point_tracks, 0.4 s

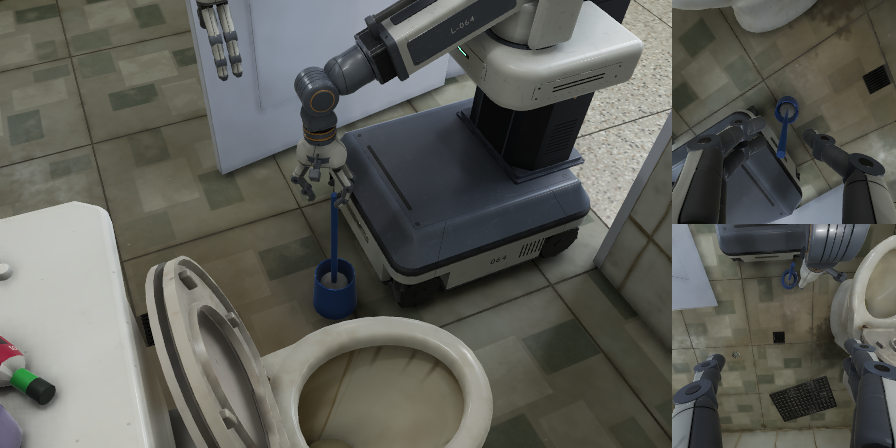R -193 -291 1017, 0 65 76, 39 70 -60, 126, tips 0 -75 146, 12 74 147, -12 74 147. L -21 -55 1247, 5 70 71, -98 -11 17, 40, tips 0 29 145, 12 -28 147, -12 -28 147. Camera 1377, 0 -65 -76
0: (204.2, -28.1, 0.925)
1: (203.8, 19.6, 1.060)
2: (228.6, 67.9, 0.973)
3: (0.000, -0.075, 0.146)
4: (0.012, 0.074, 0.147)
5: (-0.012, 0.074, 0.147)
10: (320.3, 147.5, 1.161)
11: (309.5, 193.6, 1.252)
12: (338.9, 196.7, 1.241)
13: (0.000, 0.029, 0.145)
14: (0.012, -0.028, 0.147)
15: (-0.012, -0.028, 0.147)

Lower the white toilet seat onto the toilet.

10: (308.6, 142.5, 1.069)
11: (292.7, 195.1, 1.152)
12: (325.0, 198.5, 1.147)
13: (0.000, 0.029, 0.146)
14: (0.012, -0.027, 0.147)
15: (-0.012, -0.027, 0.146)
